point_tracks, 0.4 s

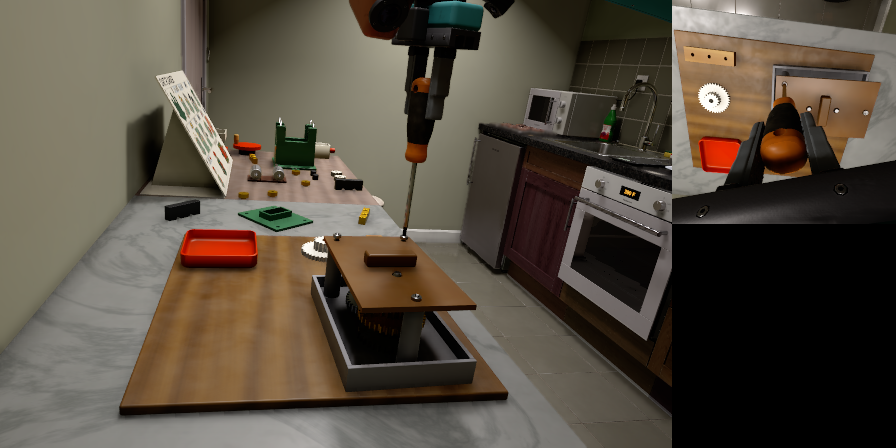R 113 -150 608, -8 94 33, 49 33 -81, 33. Camera 334, 9 -94 -32
0: (437.1, 4.8, 0.569)
1: (409.9, 104.1, 0.630)
2: (436.2, 109.5, 0.587)

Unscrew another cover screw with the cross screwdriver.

0: (437.4, 6.8, 0.569)
1: (405.4, 106.8, 0.609)
2: (439.1, 110.0, 0.610)
